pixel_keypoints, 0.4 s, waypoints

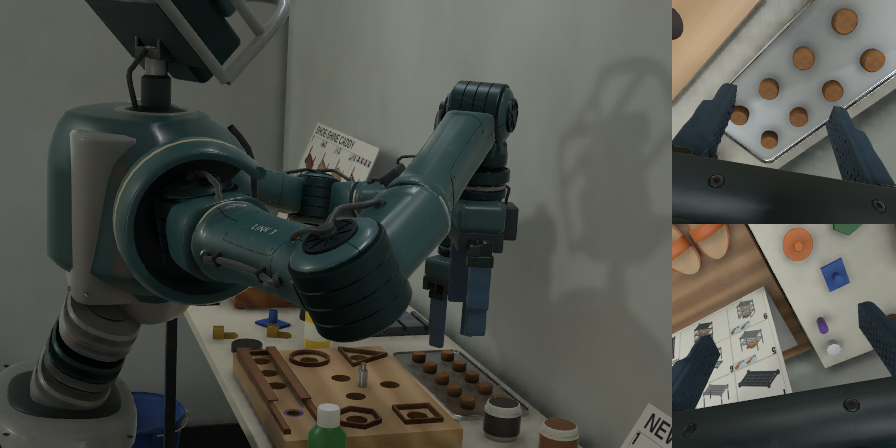R 139 88 1144, -5 98 21, -4 -22 98, 110. L 174 163 1598, -6 98 21, 64 -12 76, 72. Base. Camera 574, 5 -98 -21

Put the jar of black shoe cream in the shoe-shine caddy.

R636457500638649500619596500 L675604400691723399643740404
